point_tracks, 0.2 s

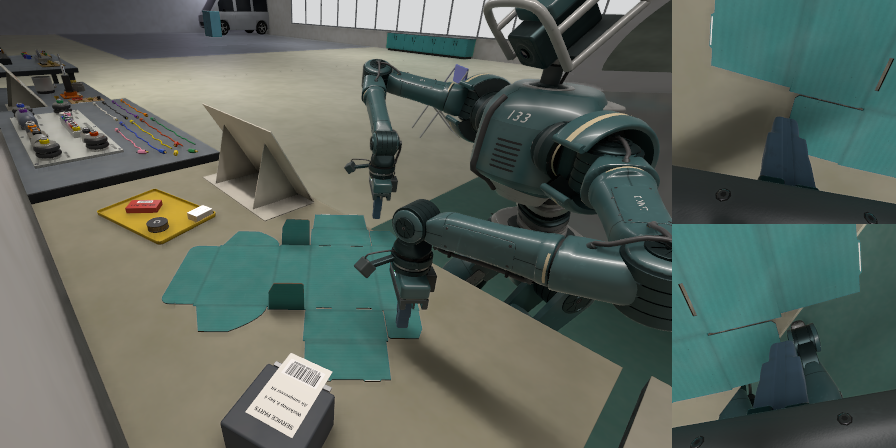R 115 -29 1032, -4 84 54, -1 -54 84, 0. L 124 180 678, -3 88 47, -2 -47 88, 0. Base. Camera 554, 3 -86 -51
0: (380.0, 174.3, 0.968)
1: (375.9, 214.7, 1.024)
2: (375.1, 211.1, 1.040)
10: (409.0, 265.9, 0.622)
11: (400.3, 315.3, 0.687)
12: (402.2, 322.8, 0.670)
base: (0.000, 0.000, 0.000)

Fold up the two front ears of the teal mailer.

0: (387.5, 175.4, 0.976)
1: (383.2, 215.4, 1.032)
2: (382.4, 211.8, 1.049)
10: (421.2, 270.0, 0.621)
11: (411.7, 319.0, 0.686)
12: (414.0, 326.6, 0.669)
